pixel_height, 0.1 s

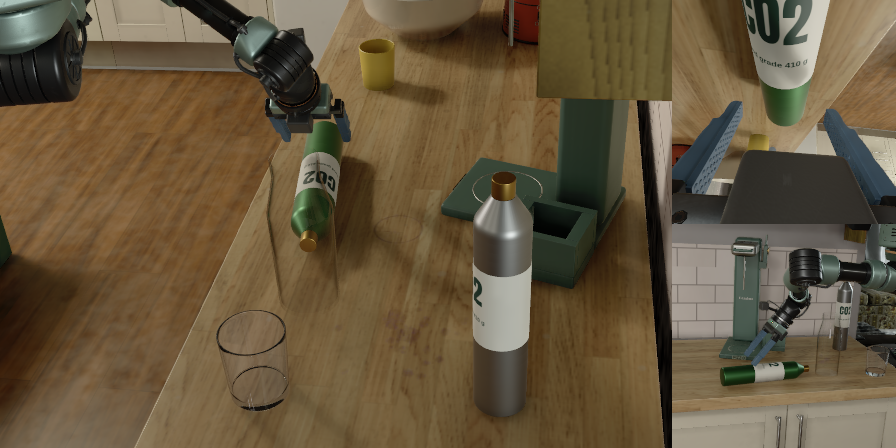R -87 754 1351, 9 79 61, -99 0 15, 80. Camera 842, -4 56 83, 100 8 0

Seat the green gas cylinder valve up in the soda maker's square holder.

R314153082486493502500
